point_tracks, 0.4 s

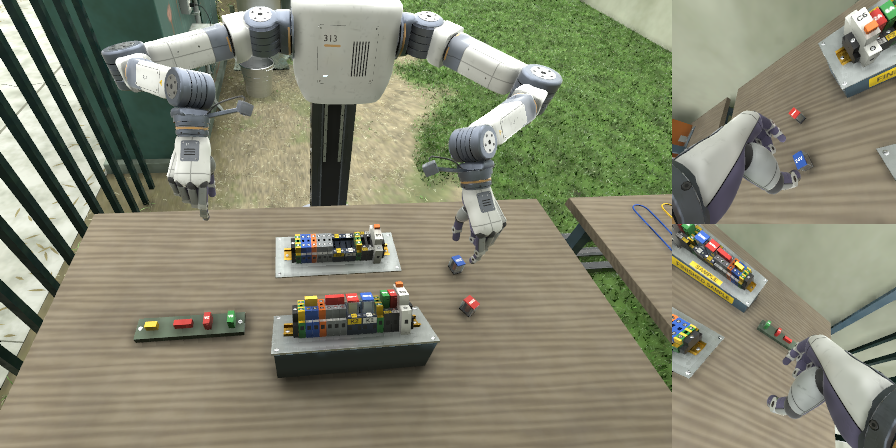R -264 -43 766, -5 69 72, 5 73 -69, 35, tips 15 12 124, 15 81 125, 6 44 74, -10 40 66, -21 39 60. L 282 51 807, -6 69 72, -33 -70 64, 32, tips 15 -14 124, 15 -79 126, 6 -44 74, -10 -41 66, -21 -39 59. Base. Camera 693, 5 -69 -72
0: (194.6, 154.4, 0.679)
1: (210.0, 193.1, 0.785)
2: (205.1, 211.5, 0.747)
3: (0.015, 0.012, 0.124)
4: (0.015, 0.081, 0.125)
5: (0.006, 0.044, 0.074)
6: (-0.010, 0.040, 0.066)
7: (-0.021, 0.039, 0.060)
10: (483.3, 206.6, 0.720)
11: (457.6, 237.6, 0.824)
12: (470.9, 255.3, 0.790)
13: (0.015, -0.014, 0.124)
14: (0.015, -0.079, 0.126)
15: (0.006, -0.044, 0.074)
16: (-0.010, -0.041, 0.066)
17: (-0.021, -0.039, 0.059)
base: (0.000, 0.000, 0.000)

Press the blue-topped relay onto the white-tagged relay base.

0: (194.2, 154.8, 0.679)
1: (209.7, 193.4, 0.785)
2: (204.8, 211.8, 0.747)
5: (0.006, 0.044, 0.073)
10: (482.7, 209.2, 0.725)
11: (457.4, 239.8, 0.828)
12: (470.8, 257.3, 0.795)
15: (0.006, -0.043, 0.074)
17: (-0.021, -0.039, 0.060)
